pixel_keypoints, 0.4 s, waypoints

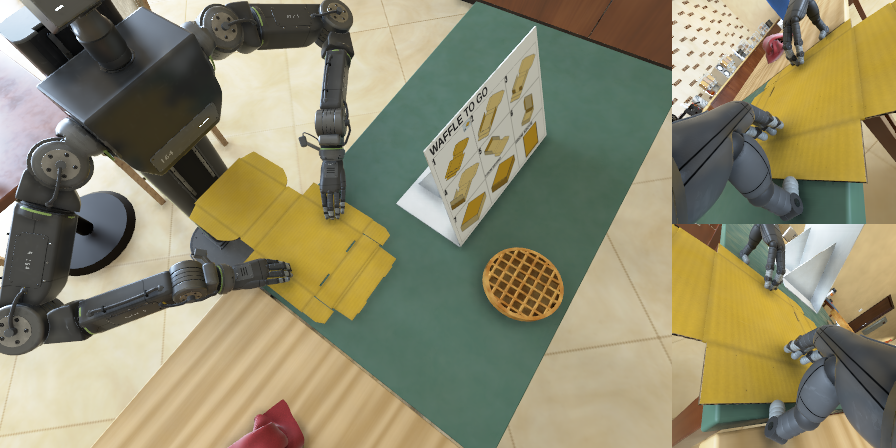R -163 126 863, 32 34 88, 89 -43 -16, 66, tips 9 10 91, 18 89 104, 4 89 105, -11 90 102, -23 86 87. L -15 -59 933, 10 62 78, 8 -78 62, 67, tips 9 -10 91, 17 -89 104, 3 -89 105, -11 -90 102, -24 -88 86. Base. Camera 826, -8 -41 -91

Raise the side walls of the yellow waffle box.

R388552509401580509433558508t503500500i500500500m500500500r500500500l500501499 L475406512483441508479473514t503500500i500500500m500500500r500501500l500500500 B500500500
